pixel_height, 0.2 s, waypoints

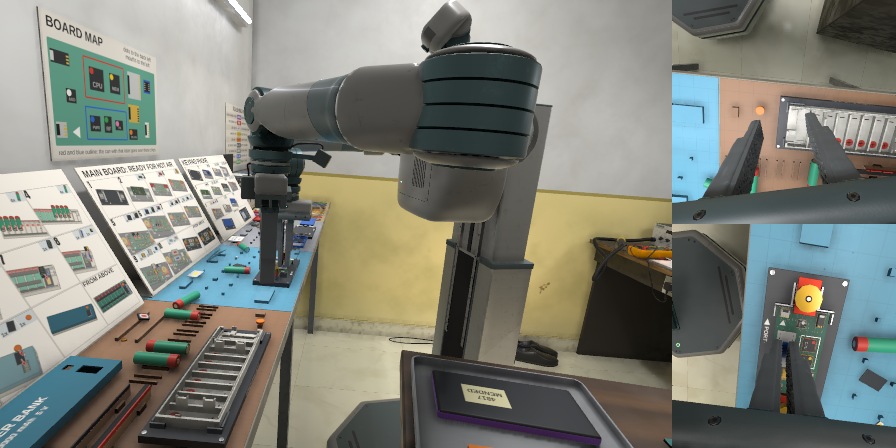R -115 315 931, 1 100 0, -100 1 4, 7. L -103 220 604, 0 100 0, 21 0 -98, 50. Base. Camera 352, 2 21 98, 100 -7 0

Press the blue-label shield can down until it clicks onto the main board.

R284256051500501501502 L266268132500500500500 B500500500
